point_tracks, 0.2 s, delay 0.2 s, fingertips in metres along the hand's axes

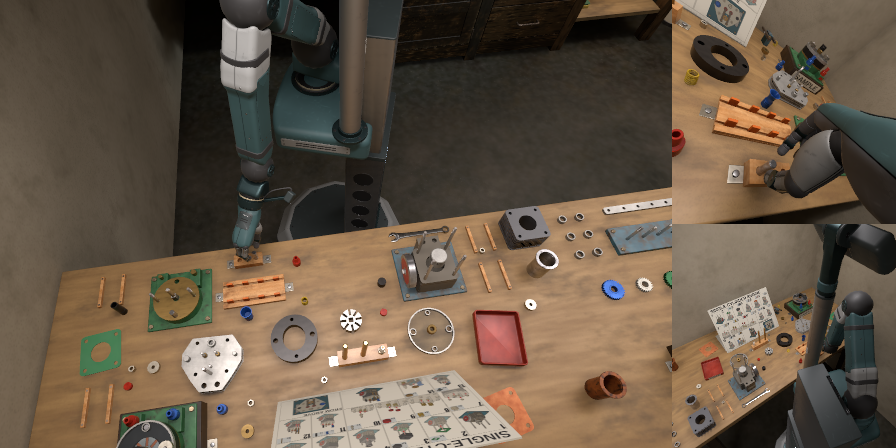R -218 70 1056, -2 55 84, -39 76 -51, 13, tips 15 27 124, 15 67 125, 6 43 74. Base. Camera 1014, -1 -49 -87
0: (243.5, 224.9, 0.956)
1: (254.5, 244.9, 1.065)
2: (248.1, 255.1, 1.048)
3 thumb: (0.015, 0.027, 0.124)
4 index: (0.015, 0.067, 0.125)
5 middle: (0.006, 0.043, 0.074)
base: (0.000, 0.000, 0.000)

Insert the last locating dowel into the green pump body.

0: (244.9, 227.2, 0.967)
1: (255.5, 247.1, 1.075)
2: (249.4, 256.9, 1.058)
3 thumb: (0.015, 0.029, 0.124)
4 index: (0.015, 0.065, 0.125)
5 middle: (0.006, 0.044, 0.073)
